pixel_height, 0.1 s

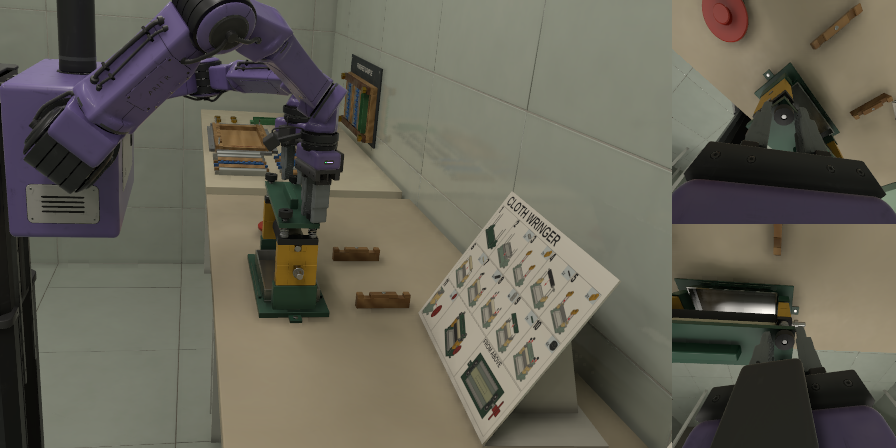R -8 401 1242, 0 100 0, 42 0 -91, 34. L -57 400 1487, 0 100 0, 79 0 -62, 34. Base. Camera 605, 3 32 95, 100 -8 0

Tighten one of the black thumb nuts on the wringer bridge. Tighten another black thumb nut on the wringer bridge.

R313211205500429500500 L294175205500429500500 B500500500
